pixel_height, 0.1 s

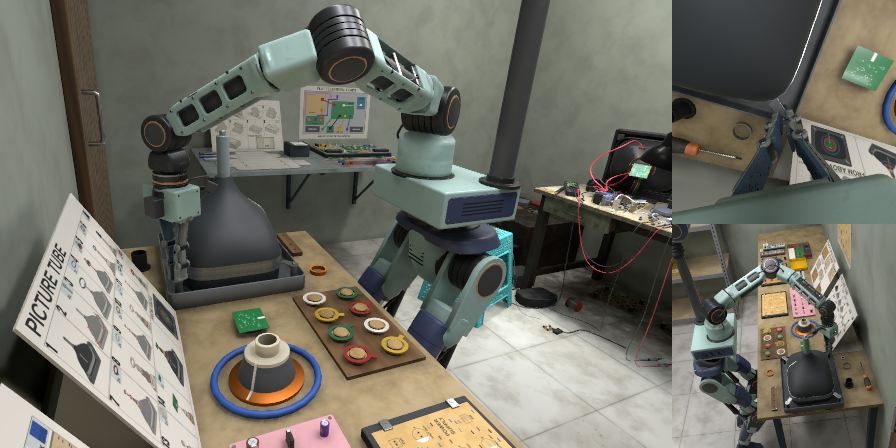R -300 408 789, 0 100 0, 85 -1 -53, 8. Base. Camera 480, 2 34 94, 100 -6 0

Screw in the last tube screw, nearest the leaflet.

R177269073500488500498
